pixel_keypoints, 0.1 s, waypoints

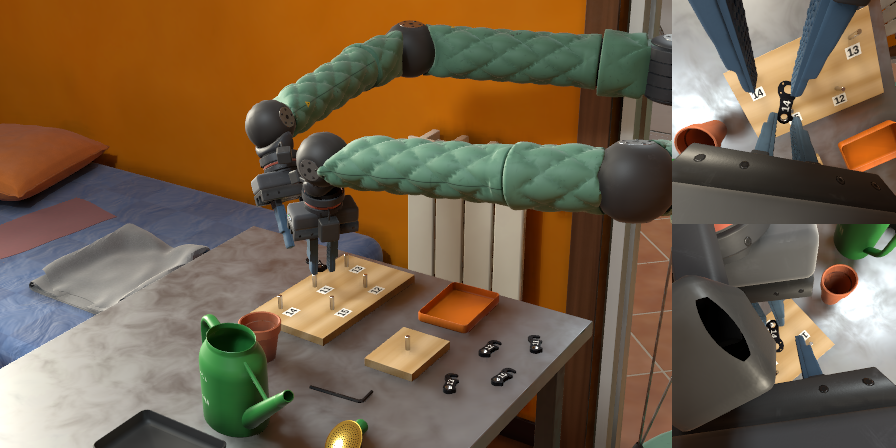R -61 25 1936, 26 96 -13, -91 19 -37, 32. L -23 69 1908, -2 83 56, 96 -15 25, 20. Camera 961, -3 -91 -41

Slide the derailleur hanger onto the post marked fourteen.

R447423499 L478471500482557499471561501
